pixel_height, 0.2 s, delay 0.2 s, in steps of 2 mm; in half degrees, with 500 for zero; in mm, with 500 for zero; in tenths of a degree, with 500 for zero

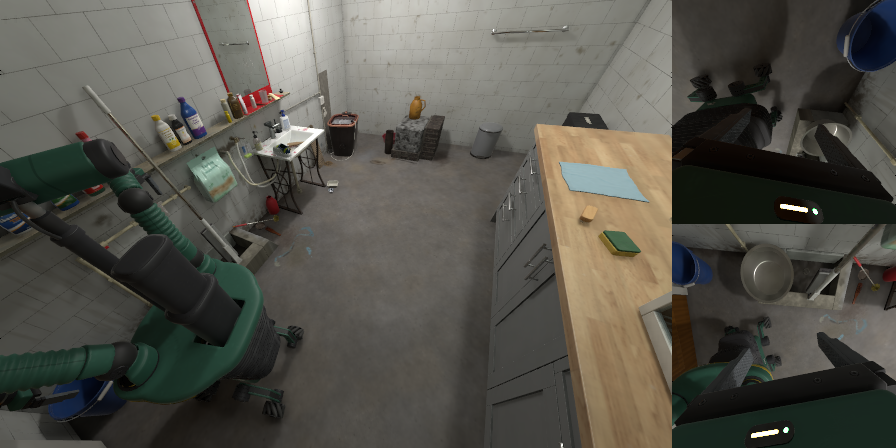R -944 603 826, 0 100 0, 16 0 99, 110. L -1112 933 160, 10 94 32, -85 -8 52, 110. Base. Camera 1648, -7 71 70, 100 9 0

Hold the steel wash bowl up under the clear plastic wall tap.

R149199523500500500500 L082400322507535530500
